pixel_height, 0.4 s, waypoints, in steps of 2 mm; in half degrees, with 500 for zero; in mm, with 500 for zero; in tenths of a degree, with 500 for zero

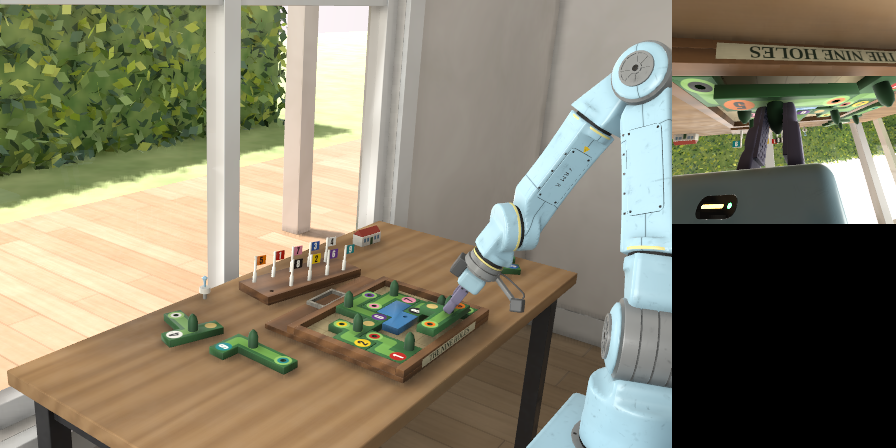R 240 563 1258, -47 87 14, -29 0 -96, 16. Base. Camera 1407, 2 31 95, 100 -5 0

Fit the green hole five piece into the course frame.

R450307419500500500484 B500500500
